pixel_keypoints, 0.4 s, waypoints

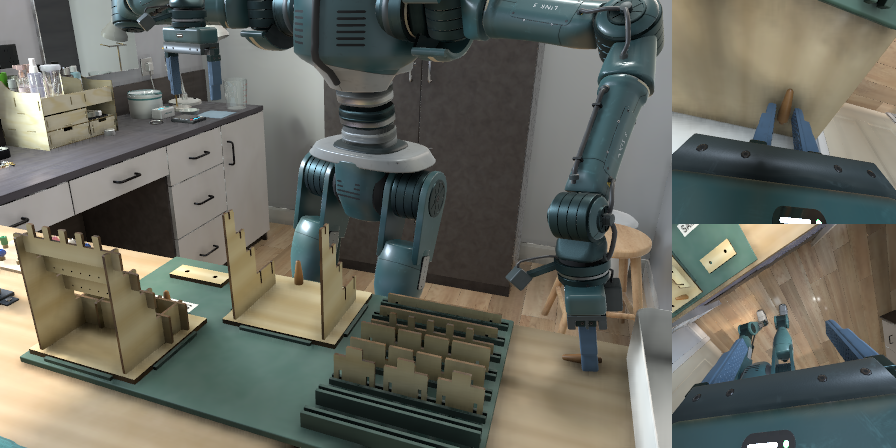R -281 -266 1131, 0 93 37, -79 -22 57, 110. L 356 185 796, 20 94 29, 35 -35 87, 23. Base. Camera 487, -1 -93 -38

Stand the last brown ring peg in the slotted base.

R353206500 L698592534746680501747705501 B500500500
